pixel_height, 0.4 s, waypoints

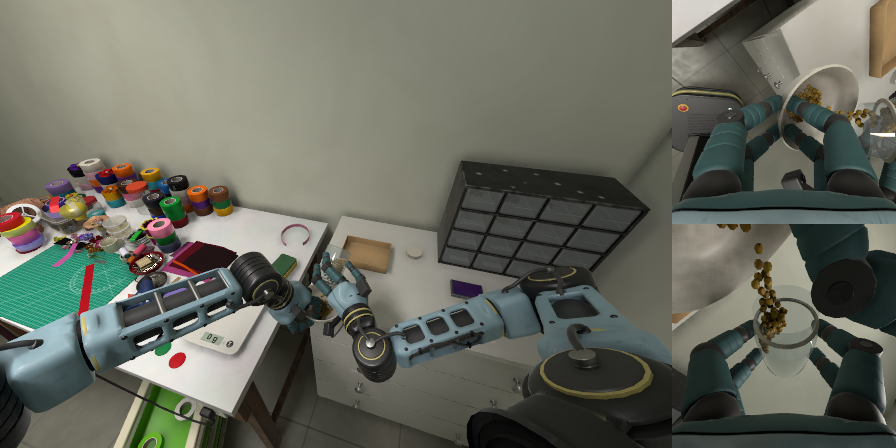R -4 456 409, -32 7 95, -75 -63 -20, 51, tips 18 -32 130, 19 35 131, -19 36 131, -19 -31 131. L -66 535 336, 30 91 28, 67 -40 62, 0, tips 18 8 130, 19 -7 130, -19 -7 131, -19 8 131. Camera 643, 0 62 78, 100 0 0

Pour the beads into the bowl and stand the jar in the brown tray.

R331264204520500488485t500522494i500464489m500465489r500535488 L306313108t501481490i498528482m498528482r498471481
